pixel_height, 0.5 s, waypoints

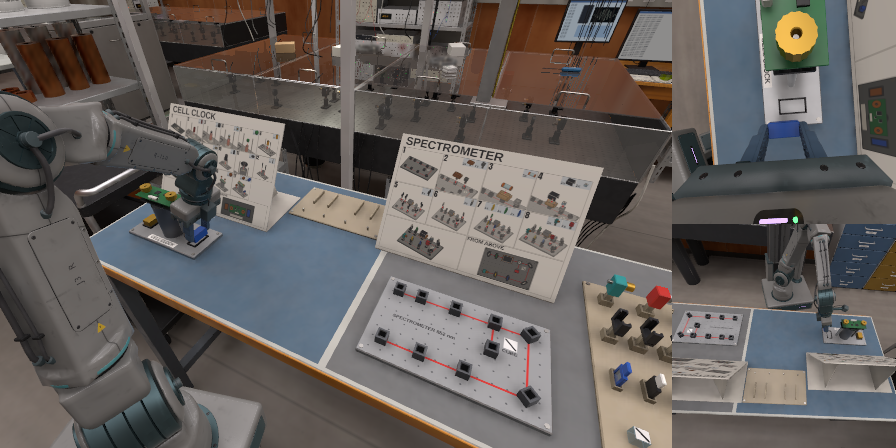R -357 523 637, -28 95 13, 44 1 90, 43. Base. Camera 595, -1 62 78, 100 1 0

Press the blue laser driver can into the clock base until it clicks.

R194229052501501500489 B500500500
